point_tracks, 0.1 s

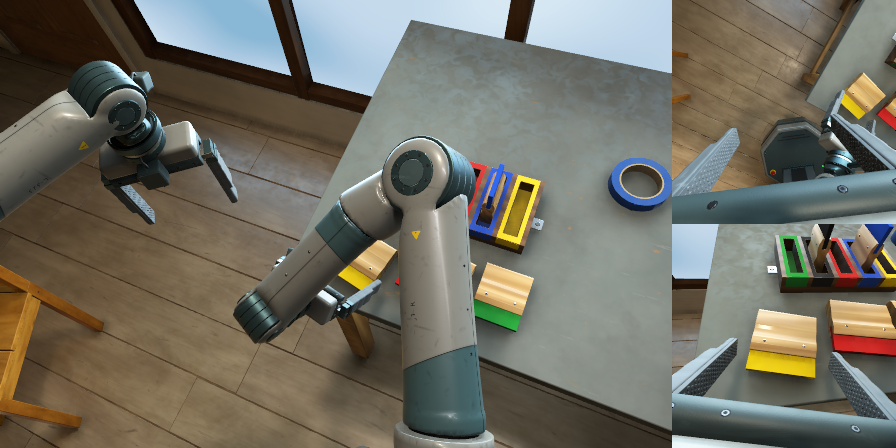R 19 87 1067, 52 -22 82, 79 49 -37, 128. L -234 -32 876, 14 45 88, 97 -25 -2, 128. Camera 1837, -14 -45 -88
0: (310.5, 286.5, 0.968)
1: (315.5, 248.3, 1.095)
2: (375.8, 287.3, 1.039)
10: (157.3, 162.0, 0.771)
11: (233.6, 191.3, 0.875)
12: (145.0, 214.6, 0.878)

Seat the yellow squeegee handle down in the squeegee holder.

0: (311.5, 288.6, 0.975)
1: (316.4, 250.4, 1.101)
2: (376.3, 289.3, 1.046)
10: (157.3, 162.1, 0.771)
11: (233.6, 191.3, 0.875)
12: (145.1, 214.6, 0.878)
